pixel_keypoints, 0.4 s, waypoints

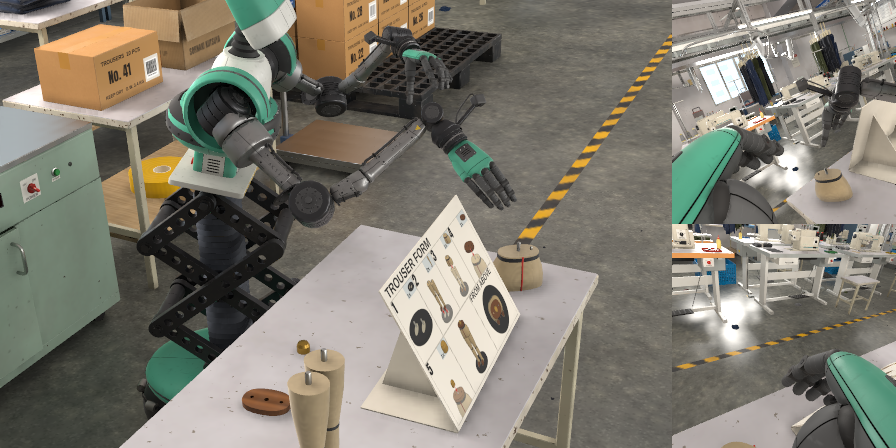R 359 -70 2039, 57 74 36, 21 29 -93, 84, tips 15 -3 124, 21 96 125, 4 96 125, -12 97 122, -27 94 108. L 218 -330 2348, 8 98 -21, -51 22 83, 96, tips 15 12 123, 21 -106 124, 4 -106 125, -13 -107 122, -28 -104 102. Base. Camera 1103, -3 -89 -45

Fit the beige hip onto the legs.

R646439529665498522676515525t500501500i500500500m500500500r500500500l499503498 L581236500t500500500 B500500500
